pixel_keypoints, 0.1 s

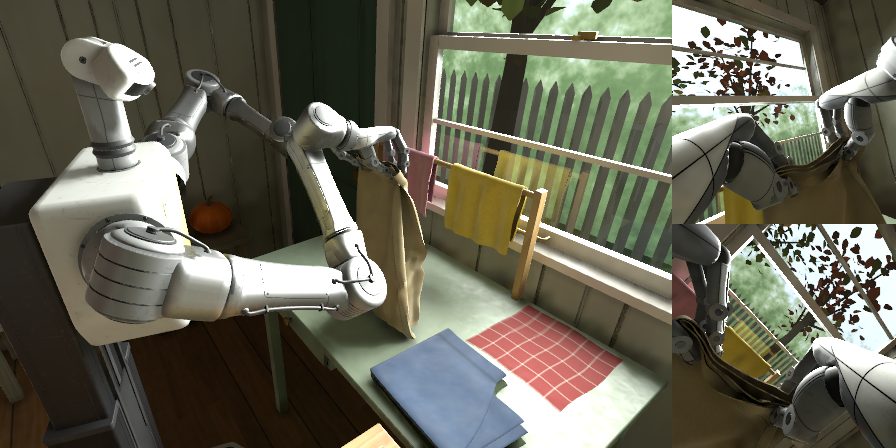R 141 -129 957, 54 72 45, 73 -66 19, 1, tips 16 32 134, 24 48 134, 6 50 135, -11 52 131. L 75 -163 1048, 67 74 -9, -73 67 13, 1, tips 16 -37 135, 26 -54 136, 7 -55 137, -11 -51 132. Base. Camera 1598, -2 -89 -46

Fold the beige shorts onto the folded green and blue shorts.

R536341494559407494563402493t505539482i494481489m498488493r500500500 L499344497528396496532391497t506455477i491524487m499516491r500500500 B500500500
